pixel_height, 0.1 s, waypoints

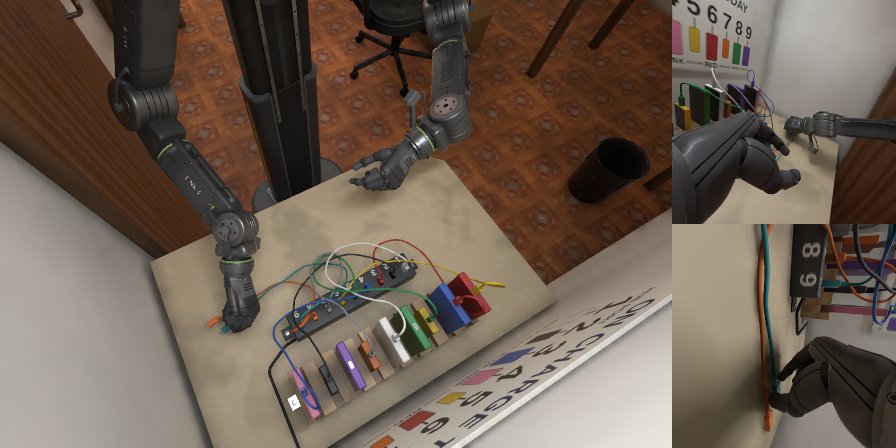R -205 750 129, -54 67 -52, 69 -1 -73, 9, tips 11 24 104, 13 54 105, 5 37 62, -8 34 55, -17 33 50. L 45 591 388, -84 53 11, 20 11 97, 12, tips 13 -23 104, 13 -56 106, 5 -37 62, -8 -34 55, -18 -33 50. Base. Camera 759, 1 90 43, 100 -1 0

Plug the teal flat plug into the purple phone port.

R232323000501500500494t501505500i500497500m500500499r500500500l500500500 L355174167501499500499t500501500i501500500m500500500r500499499l500500499 B500500500
